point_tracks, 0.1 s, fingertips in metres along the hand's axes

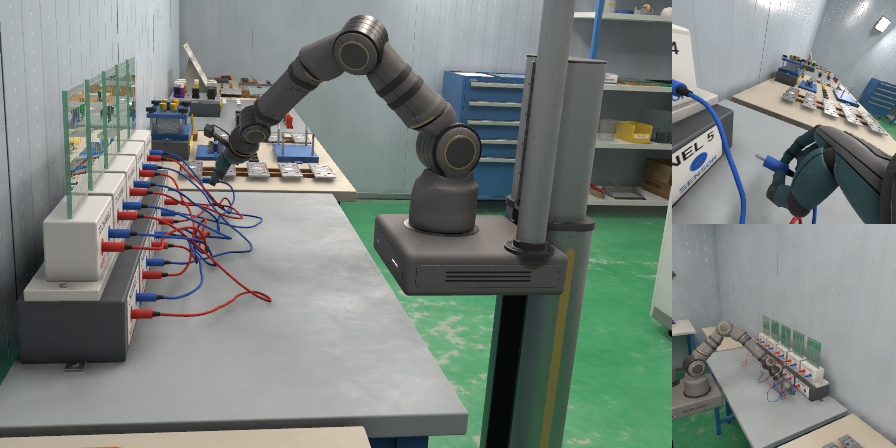R -283 -89 1723, -53 83 21, -5 -27 96, 2, tips 15 28 90, 16 47 91, 5 38 53. Base. Camera 439, 5 -96 -26
0: (236.6, 139.2, 1.698)
1: (209.8, 185.0, 1.712)
2: (210.8, 182.9, 1.734)
3 thumb: (0.015, 0.028, 0.090)
4 index: (0.016, 0.047, 0.091)
5 middle: (0.005, 0.038, 0.053)
base: (0.000, 0.000, 0.000)

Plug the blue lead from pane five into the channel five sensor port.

0: (216.2, 150.1, 1.691)
1: (190.2, 196.9, 1.701)
2: (190.6, 194.8, 1.720)
3 thumb: (0.017, 0.044, 0.082)
4 index: (0.019, 0.032, 0.082)
